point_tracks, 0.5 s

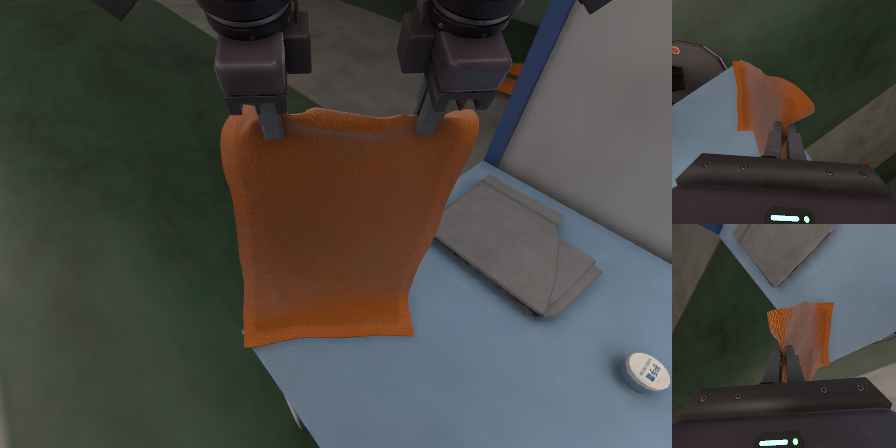R 98 -115 367, -2 41 91, 8 91 -40, 6. L -69 -110 361, -3 41 91, -6 -91 41, 7. Base. Head 0 49. Camera 577, 0 -66 -75
0: (465.1, 12.2, 0.257)
1: (421.5, 109.9, 0.372)
2: (425.9, 128.3, 0.362)
10: (249.2, 13.8, 0.252)
11: (272.3, 112.8, 0.366)
12: (271.9, 132.0, 0.356)
base: (0.000, 0.000, 0.000)
head: (0.001, 0.851)

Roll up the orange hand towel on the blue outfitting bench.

0: (464.3, -44.3, 0.229)
1: (420.4, 76.2, 0.345)
2: (423.4, 96.9, 0.335)
10: (225.6, -47.3, 0.231)
11: (261.4, 74.2, 0.347)
12: (259.2, 94.8, 0.337)
